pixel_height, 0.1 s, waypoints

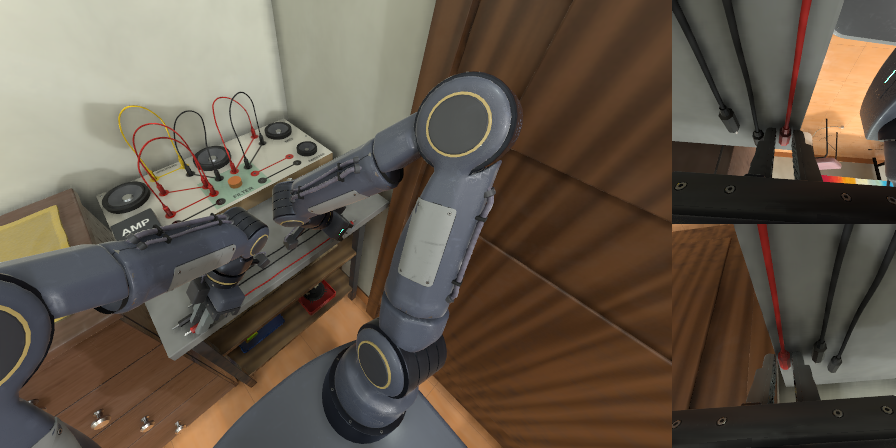R 25 531 434, 49 77 41, -64 0 76, 17. L -268 531 185, -49 77 -41, 65 1 -76, 17. Base. Camera 547, 0 77 63, 100 0 0

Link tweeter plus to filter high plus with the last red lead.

R345223016500500499483 L199321016499500500483 B500500500
